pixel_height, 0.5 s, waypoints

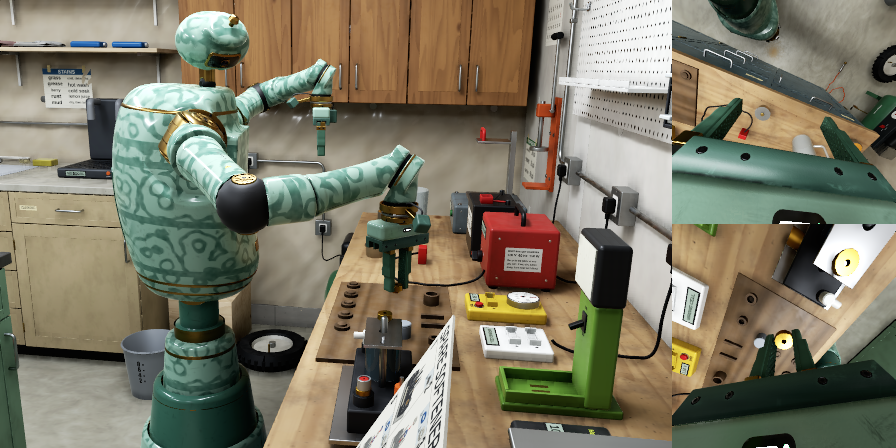R 116 385 1098, 0 100 0, -82 0 -58, 23. L -41 232 1830, 0 100 0, -4 0 100, 110. Base. Camera 542, 0 24 97, 100 -1 0

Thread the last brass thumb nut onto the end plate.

R391285175500457500490 L320148310 B500500500
